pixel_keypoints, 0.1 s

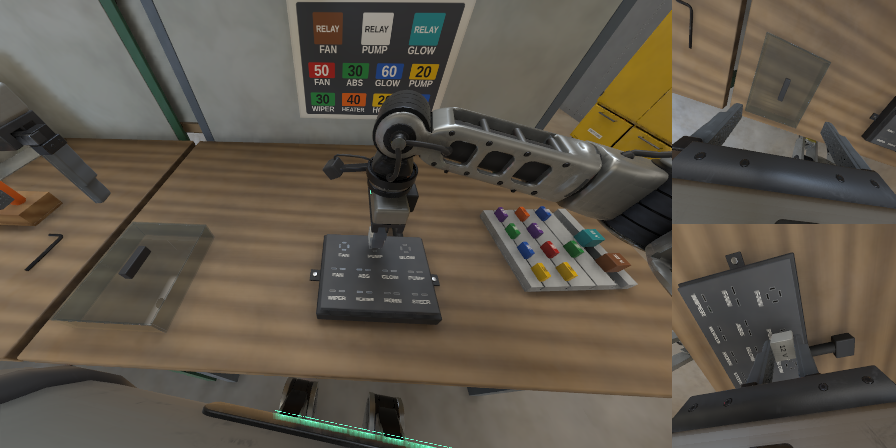R 77 19 423, 0 65 76, 4 -76 65, 27. L -370 -37 286, 0 65 76, 99 -8 7, 110. Base. Head 9 50. Camera 418, 0 -65 -76

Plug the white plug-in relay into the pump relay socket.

R551441502540521523539509481 L108302501 B500500500 E500500
